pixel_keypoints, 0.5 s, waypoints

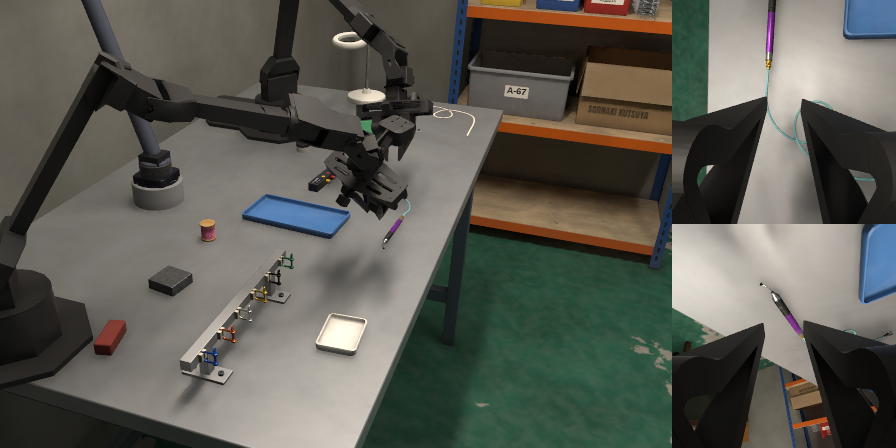R 67 -25 1184, 23 54 81, -72 -47 52, 27. L 113 -136 1352, -1 100 -4, -91 1 42, 24. Camera 622, 2 -88 -47

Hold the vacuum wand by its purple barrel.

R547428552565492553540486544 L559329495546420498566420497
